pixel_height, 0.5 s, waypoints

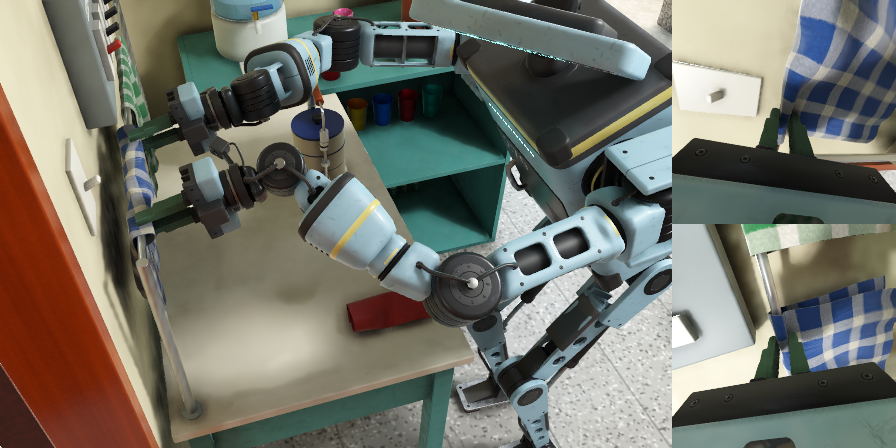R -348 655 898, -94 21 -28, 20 98 6, 14. L -292 655 697, -94 21 -28, 20 98 6, 14. Base. Camera 1145, -2 69 72, 100 3 0

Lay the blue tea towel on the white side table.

R142139491500500499498 L151221491501500500498 B500500500
